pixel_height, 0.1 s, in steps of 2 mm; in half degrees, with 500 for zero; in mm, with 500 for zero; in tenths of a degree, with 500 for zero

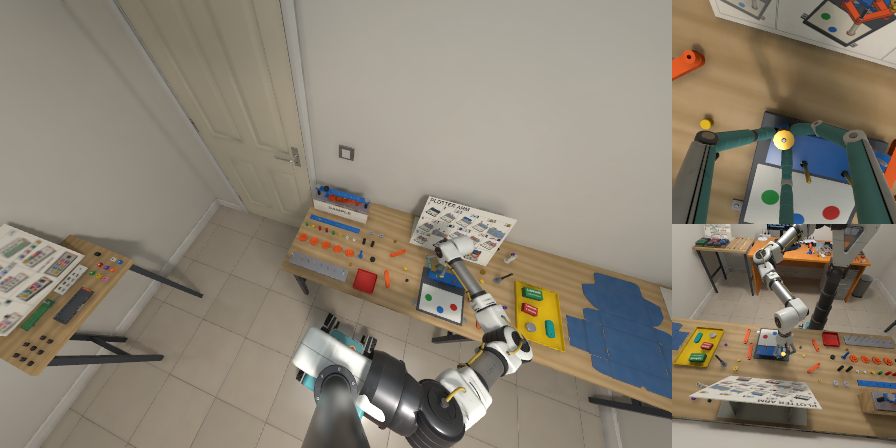R 506 1135 378, 0 100 0, 82 0 -58, 26, tips 0 -20 199, 19 6 198, -14 13 199. Base. Camera 1994, 0 87 50, 100 1 0

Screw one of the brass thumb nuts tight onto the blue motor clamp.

R433268430500500500505t500498500i502502500m498501500 B500500500
